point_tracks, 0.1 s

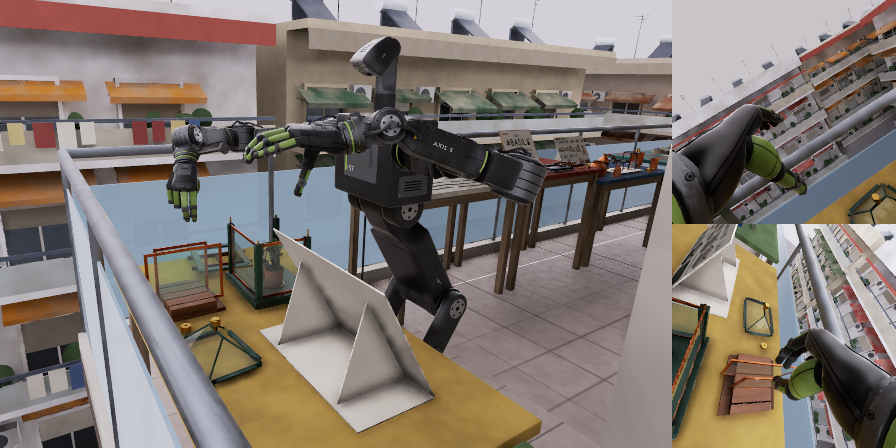R -387 -24 1271, -3 96 27, 15 27 -95, 18, tips 15 30 124, 24 63 125, 6 63 125, -10 40 66, -21 39 60. L -113 -94 875, -64 74 19, 72 51 46, 96, tips 15 12 123, 21 -106 124, 4 -106 125, -13 -107 122, -28 -104 102. Base. Camera 609, 3 -96 -29
0: (188.0, 169.8, 1.239)
1: (191.6, 212.5, 1.289)
2: (189.6, 216.0, 1.253)
3: (0.015, 0.030, 0.124)
4: (0.024, 0.063, 0.125)
5: (0.006, 0.063, 0.125)
6: (-0.010, 0.040, 0.066)
7: (-0.021, 0.039, 0.060)
10: (315.1, 121.4, 0.852)
11: (297.7, 189.3, 0.901)
12: (248.3, 154.0, 0.848)
13: (0.015, 0.012, 0.123)
14: (0.021, -0.106, 0.124)
15: (0.004, -0.106, 0.125)
16: (-0.013, -0.107, 0.122)
17: (-0.028, -0.104, 0.102)
base: (0.000, 0.000, 0.000)

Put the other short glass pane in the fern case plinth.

0: (181.5, 174.1, 1.234)
1: (184.0, 216.7, 1.284)
2: (184.4, 220.4, 1.250)
5: (0.006, 0.064, 0.125)
6: (-0.010, 0.041, 0.066)
7: (-0.021, 0.039, 0.059)
10: (315.1, 121.4, 0.852)
11: (297.6, 189.3, 0.901)
12: (248.3, 153.9, 0.848)
